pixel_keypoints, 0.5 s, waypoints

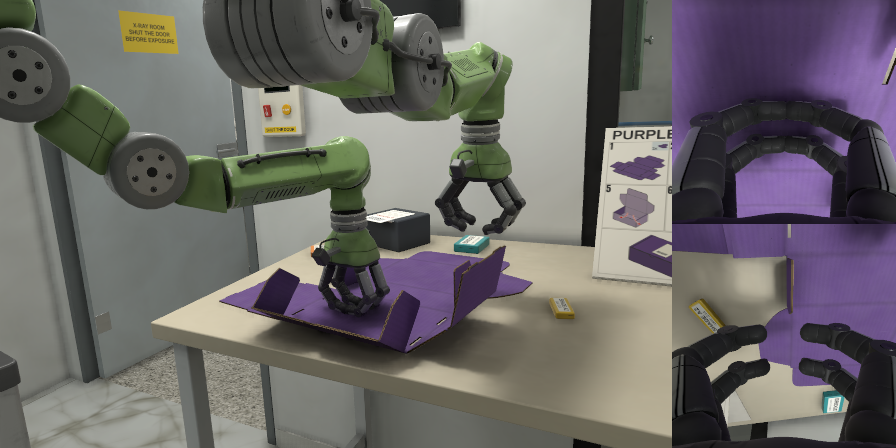R 238 11 901, 7 95 31, -80 -13 59, 27, tips 18 -21 130, 18 22 130, -18 22 130, -18 -22 130. L 32 151 921, 7 97 24, -78 -9 62, 0, tips 19 6 128, 18 -4 128, -18 -4 128, -18 6 128. Base. Camera 352, -6 -97 -22

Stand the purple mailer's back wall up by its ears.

R637438523655542520626537523t500500500i500500500m500500500r500500500 L511545504511643502521647502t500485490i500523484m500524482r500475483 B500500500
